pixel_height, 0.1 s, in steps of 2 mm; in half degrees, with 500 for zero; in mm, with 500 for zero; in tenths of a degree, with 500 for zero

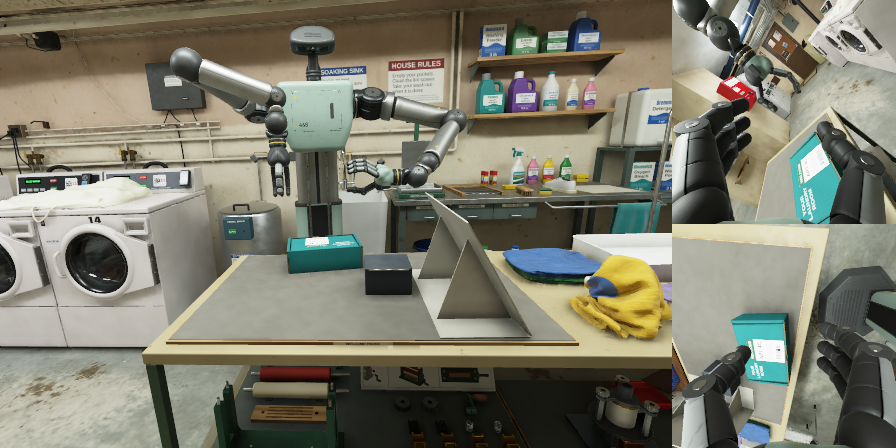R -196 158 1144, 2 98 -19, -11 19 98, 78, tips 0 -49 145, 23 48 147, 0 47 147, -23 48 147. L 49 132 1188, -100 -1 -3, -2 85 53, 78, tips 0 49 145, 23 -47 147, 0 -47 147, -23 -47 147. Base. Camera 1222, -1 24 97, 100 4 0

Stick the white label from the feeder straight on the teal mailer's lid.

R279190532500500500501t500499500i500500500m500500500r500500500 L350178545500500500501t500500500i500500500m500500500r500500500 B500500500
